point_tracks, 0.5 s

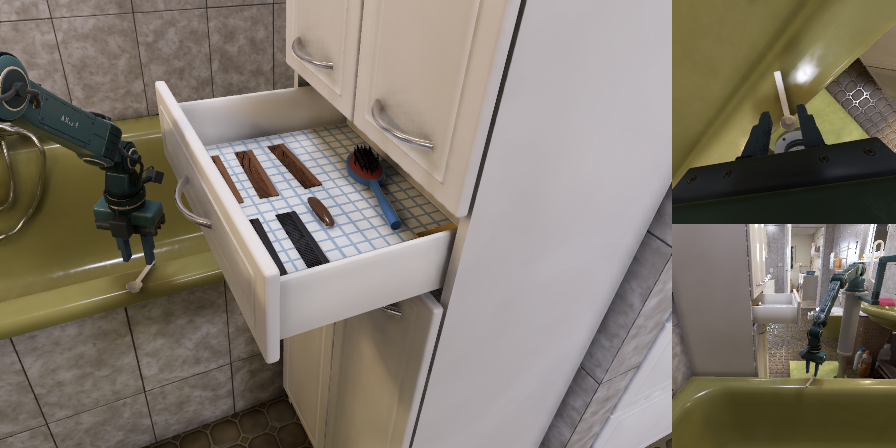R -378 61 1047, -6 79 61, 99 12 -7, 34. Camera 1261, 6 -80 -59
0: (126.4, 203.5, 0.974)
1: (123.5, 252.9, 1.049)
2: (151.0, 256.6, 1.045)

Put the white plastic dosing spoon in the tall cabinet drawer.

0: (129.0, 221.9, 0.994)
1: (126.1, 269.0, 1.069)
2: (153.1, 272.7, 1.065)
